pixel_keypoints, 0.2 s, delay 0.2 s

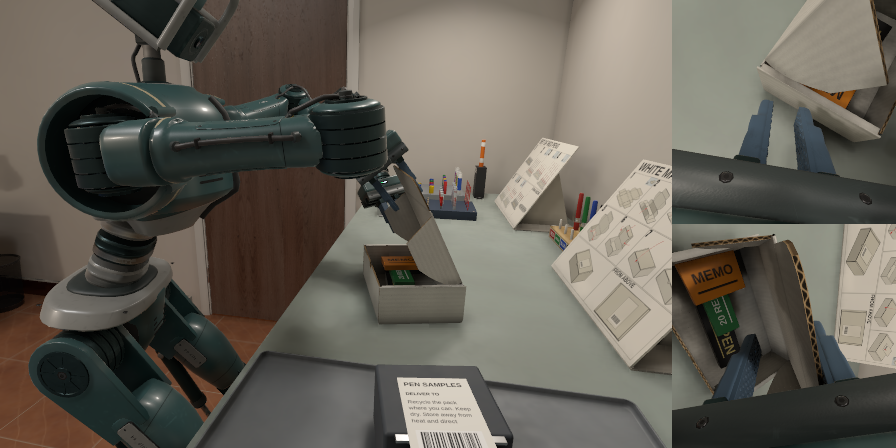R 136 -55 817, 61 75 24, 79 -60 -13, 46. L 150 3 971, 38 86 -34, -90 25 -36, 22. Base. Camera 1165, 1 -96 -27

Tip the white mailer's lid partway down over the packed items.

R532385500555471500580443500 L563434486561507497581504490 B500500500
